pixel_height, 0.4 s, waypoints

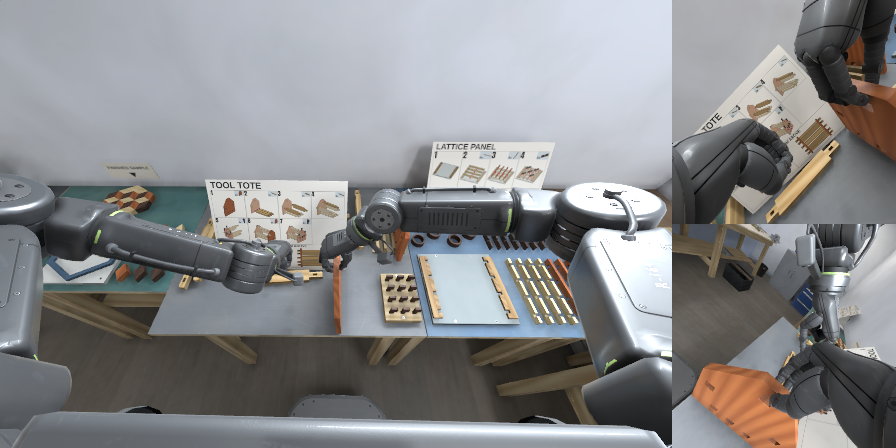R 0 520 288, 1 100 -3, -100 1 -4, 9, tips 13 28 104, 19 50 105, 5 49 106, -8 33 49, -17 32 46. L -124 532 294, 0 100 1, -8 1 -100, 0, tips 15 -43 96, 18 -49 102, 5 -45 99, -8 -34 49, -18 -32 46. Base. Camera 739, 0 78 63, 100 0 0

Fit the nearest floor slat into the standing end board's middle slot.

R335268209500499499491t502520492i499491497m500489495r500500500l500500500 L285266207500500500500t501494496i500505498m500501499r500500500l501500500 B500500500
